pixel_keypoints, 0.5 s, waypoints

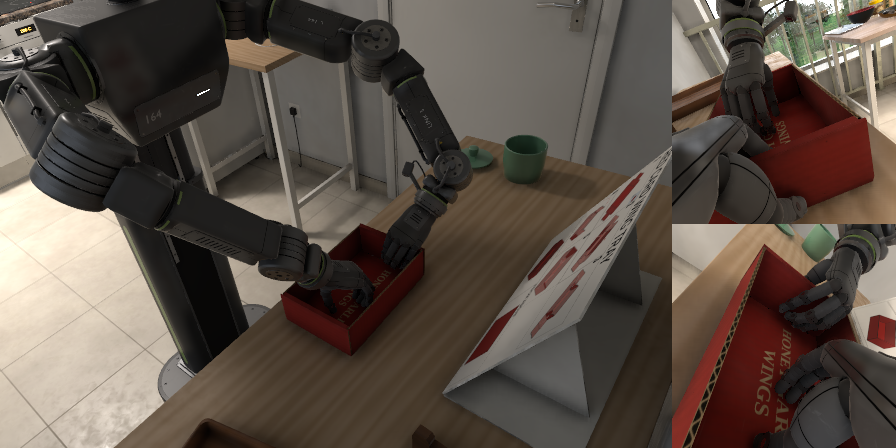R 17 138 912, 11 79 61, 85 -39 35, 37, tips 13 14 105, 18 64 105, 3 63 105, -11 64 102, -24 65 92. L 100 59 989, -31 70 64, 54 -42 73, 6, tips 12 -25 104, 17 -42 105, 3 -45 104, -11 -51 102, -24 -51 92. Base. Camera 682, -10 -79 -61

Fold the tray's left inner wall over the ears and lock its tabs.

R502543504494629503522606505t499497499i500502500m500503500r500502500l500503500 L565469494555533498548546495t500503500i500497500m500497500r500497500l500497500 B500500500
